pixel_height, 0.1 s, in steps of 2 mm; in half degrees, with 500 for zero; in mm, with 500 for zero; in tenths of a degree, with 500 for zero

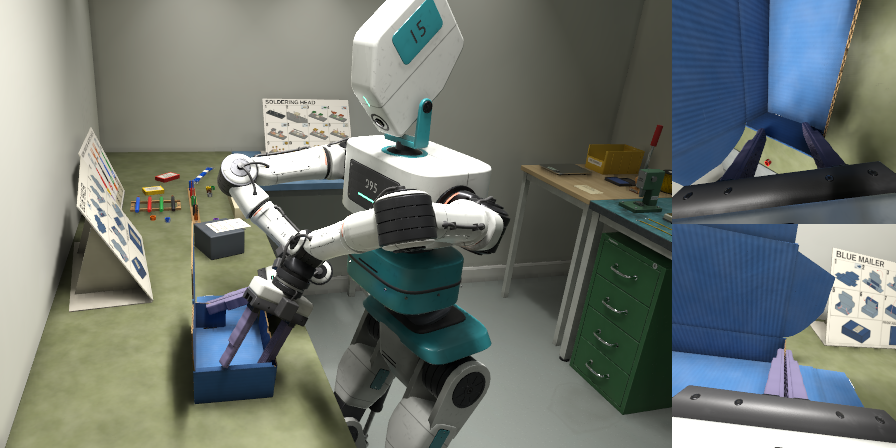R -240 687 1184, -93 33 -16, -18 -2 98, 2. L -136 676 952, -44 84 -31, 75 54 39, 67. Base. Camera 1564, 2 36 93, 100 -6 0

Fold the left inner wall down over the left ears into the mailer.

R211309434504502497498 L243372437509501484502 B500500500
